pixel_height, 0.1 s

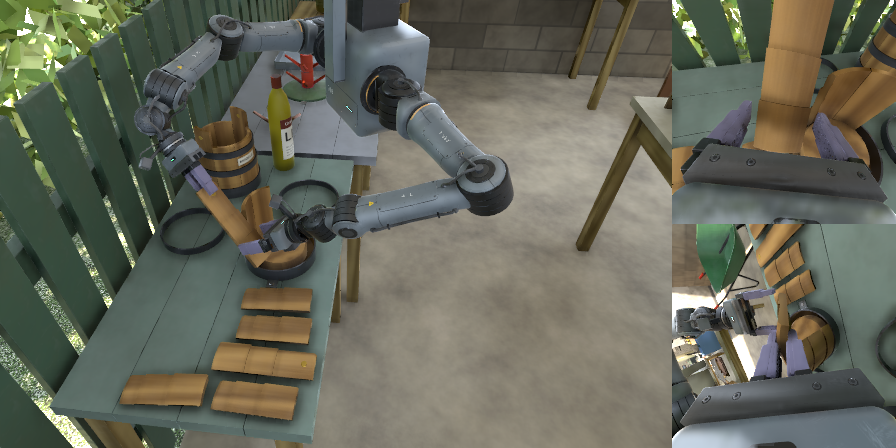R -319 695 918, 57 74 -36, -72 66 22, 13. L -207 798 854, -82 49 30, 41 13 90, 87. Base. Camera 970, 0 66 75, 100 1 0

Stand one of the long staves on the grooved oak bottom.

R208187283498496503487 L259235187501499498500
